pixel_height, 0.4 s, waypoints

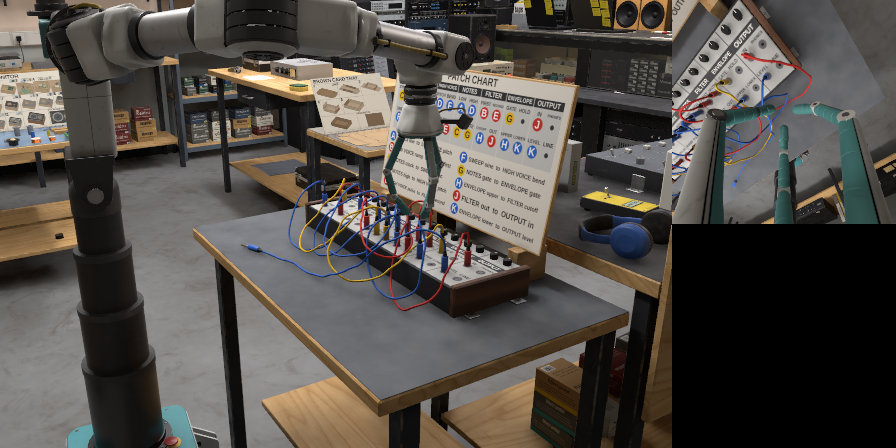R 150 403 1206, 1 100 0, -68 1 -74, 31, tips 0 -22 199, 19 11 199, -20 11 200. Base. Camera 607, -1 34 94, 100 2 0

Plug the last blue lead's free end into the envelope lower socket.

R412205209501497501499t500500500i500500500m501499500 B500500500
